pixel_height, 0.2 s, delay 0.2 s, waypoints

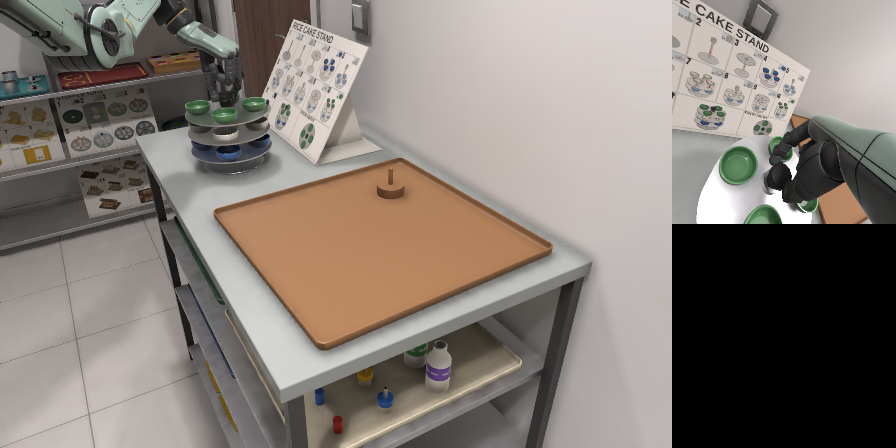R -272 381 1253, 0 100 1, 100 0 -8, 5, tips -1 38 149, 40 72 150, 8 54 84, -13 50 74. Base. Camera 562, -2 51 86, 100 3 0

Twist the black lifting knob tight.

R224091180500500500497t513501499i490498498m500500500r500501499 B500500500
